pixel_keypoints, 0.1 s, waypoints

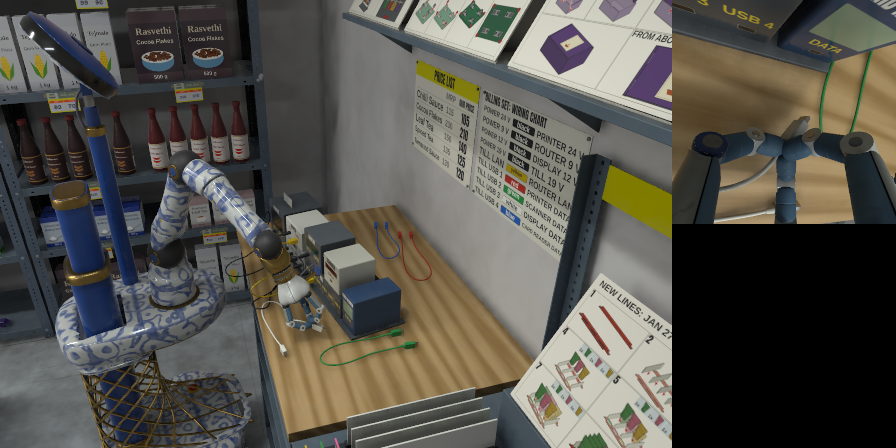R -64 271 1430, 44 86 25, 7 25 -97, 1, tips 0 -8 133, 6 3 129, -7 7 133. Base. Camera 1790, -2 -89 -46

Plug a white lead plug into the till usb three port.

R453593497470651489470654495t500510493i493496495m512490489 B500500500
